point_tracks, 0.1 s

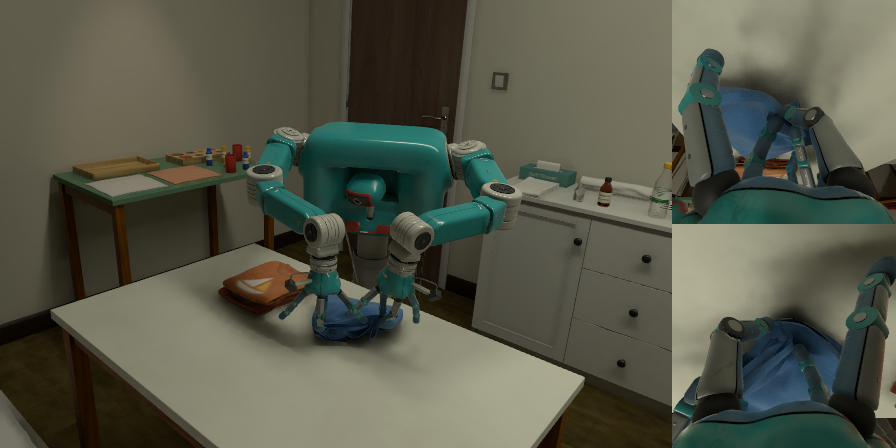R -32 220 1210, -3 97 25, 9 -25 96, 31, tips 0 -23 123, 91 0 113, 0 22 123, -95 0 110. L 108 207 1186, -22 89 41, 22 45 -87, 0, tips 0 4 123, 76 0 121, 0 -9 121, -85 0 118. Base. Camera 655, 3 -94 -33
0: (322.1, 270.4, 1.180)
1: (319.6, 325.6, 1.185)
2: (322.3, 315.9, 1.235)
3: (0.000, -0.023, 0.123)
4: (0.091, 0.000, 0.113)
5: (0.000, 0.022, 0.123)
6: (-0.095, 0.000, 0.110)
10: (398.5, 270.6, 1.137)
11: (385.2, 319.5, 1.177)
12: (382.6, 314.1, 1.195)
13: (0.000, 0.004, 0.123)
14: (0.076, 0.000, 0.121)
15: (0.000, -0.009, 0.121)
16: (-0.085, 0.000, 0.118)
base: (0.000, 0.000, 0.000)

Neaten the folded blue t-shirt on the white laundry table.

0: (315.0, 268.8, 1.177)
1: (312.3, 323.9, 1.186)
2: (315.8, 313.3, 1.237)
3: (0.000, -0.024, 0.123)
4: (0.094, 0.000, 0.110)
5: (0.000, 0.024, 0.123)
6: (-0.097, 0.000, 0.108)
10: (398.9, 270.3, 1.137)
11: (385.4, 319.1, 1.177)
12: (382.9, 313.6, 1.195)
13: (0.000, -0.018, 0.106)
14: (0.075, 0.000, 0.122)
15: (0.000, 0.019, 0.100)
16: (-0.086, 0.000, 0.117)
